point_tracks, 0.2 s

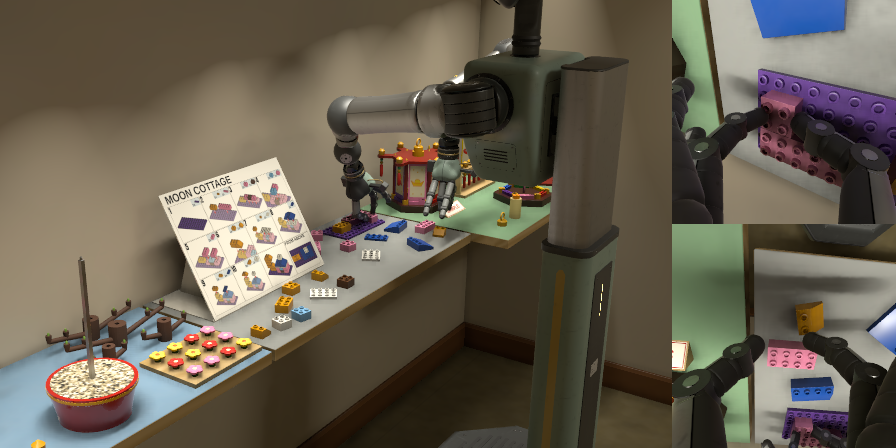R 310 -46 2485, -1 95 33, -42 29 -86, 31, tips 0 -26 145, 23 101 130, 0 24 146, -23 103 129. L 94 -28 2567, 27 74 61, -52 65 -55, 18, tips 0 15 142, 23 -78 145, 0 -21 148, -23 -77 145. Base. Camera 1603, 0 -95 -32
0: (446.7, 165.5, 2.446)
1: (447.5, 204.1, 2.507)
2: (441.8, 209.1, 2.463)
3: (0.000, -0.026, 0.145)
4: (0.023, 0.101, 0.130)
5: (0.000, 0.024, 0.146)
6: (-0.023, 0.103, 0.129)
10: (356.9, 181.5, 2.493)
11: (364.1, 217.5, 2.556)
12: (370.6, 209.2, 2.577)
13: (0.000, 0.015, 0.142)
14: (0.023, -0.078, 0.145)
15: (0.000, -0.021, 0.148)
16: (-0.023, -0.077, 0.145)
base: (0.000, 0.000, 0.000)

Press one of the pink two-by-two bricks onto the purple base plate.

0: (446.4, 165.4, 2.447)
1: (447.3, 204.0, 2.508)
2: (441.5, 209.1, 2.464)
3: (0.000, -0.025, 0.145)
4: (0.023, 0.103, 0.129)
5: (0.000, 0.024, 0.147)
6: (-0.023, 0.102, 0.128)
10: (357.8, 181.3, 2.497)
11: (365.8, 216.2, 2.562)
12: (369.7, 211.4, 2.575)
13: (0.000, -0.012, 0.128)
14: (0.023, -0.077, 0.145)
15: (0.000, 0.028, 0.114)
16: (-0.023, -0.078, 0.145)
